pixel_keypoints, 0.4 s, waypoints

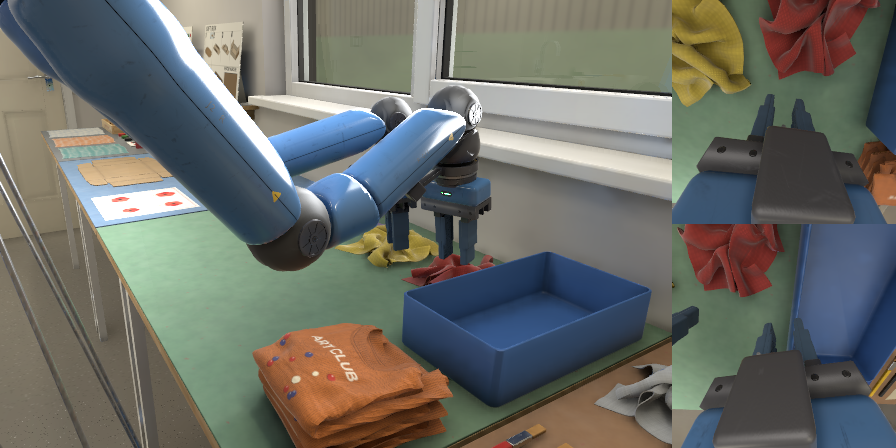R 192 45 850, 11 92 39, 73 19 -65, 28. L 115 29 991, 9 94 34, 19 32 -93, 28. Base. Camera 1209, 0 -95 -32

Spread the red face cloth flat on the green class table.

R619437509605540500634544516 L554444504555545501560530500 B500500500
